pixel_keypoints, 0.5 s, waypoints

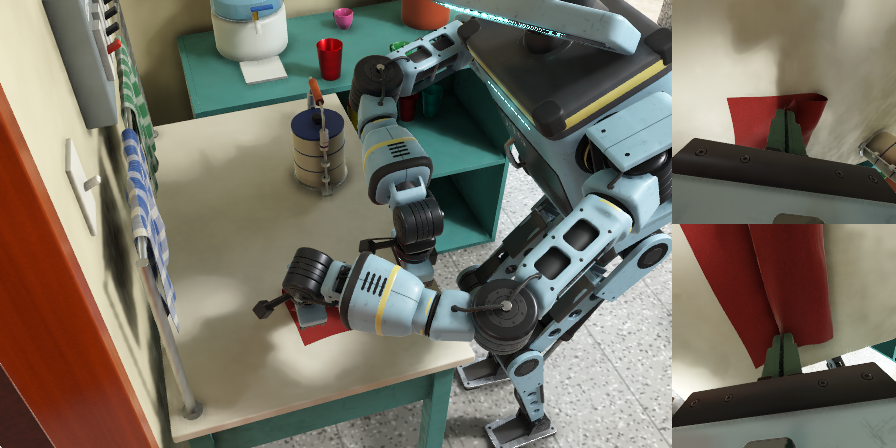R 138 121 1312, -1 61 80, -26 -77 58, 2. L -59 162 1269, -8 38 92, -25 -90 35, 2. Base. Camera 1145, -3 -72 -69

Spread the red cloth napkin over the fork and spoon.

R577542494575609489567579500 L471602494466611498472646491 B500500500
